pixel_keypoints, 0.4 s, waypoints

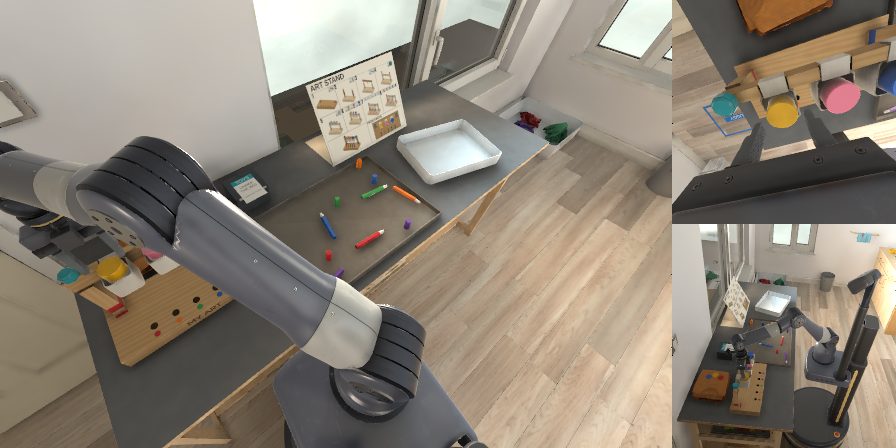R -481 72 597, 9 68 73, 78 -50 38, 57. Base. Camera 784, 0 -60 -80

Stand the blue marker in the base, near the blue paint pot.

R233435445264519460295497446 B500500500
